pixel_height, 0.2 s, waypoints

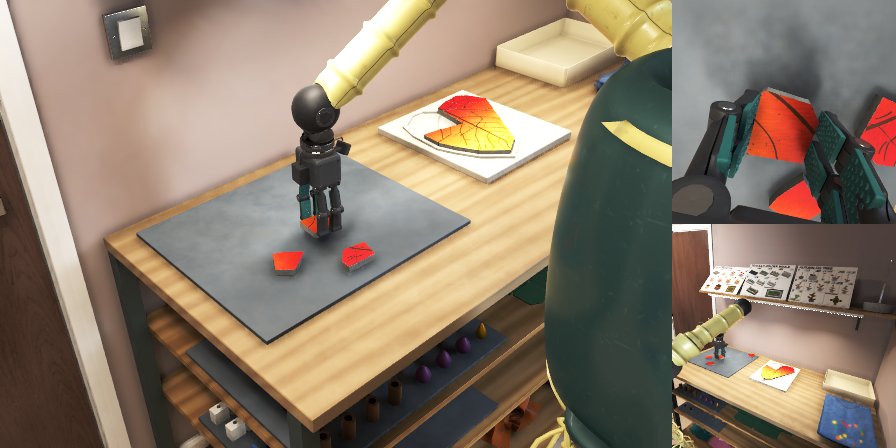R -55 800 1209, -1 100 -1, 53 0 -85, 51. Base. Camera 855, -2 56 83, 100 3 0

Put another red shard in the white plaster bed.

R327200078500514500491 B500500500
